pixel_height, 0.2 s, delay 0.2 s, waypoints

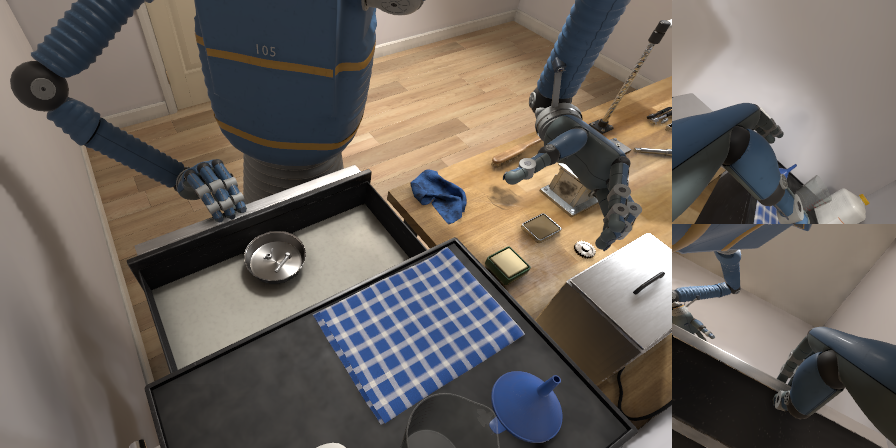R -223 776 691, 60 11 -79, 8 -99 -8, 15, tips 27 52 199, 37 93 198, 7 93 199, -21 93 193. L 419 532 518, -65 12 -75, -75 1 66, 154, tips 26 17 196, 37 -167 199, 7 -168 200, -22 -169 194. Camera 878, 2 76 65, 100 -3 0

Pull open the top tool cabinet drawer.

R235210102503499501485t504538486i500484494m501491497r499498499 L559199344500500500500t500498501i500502500m500502500r500502500
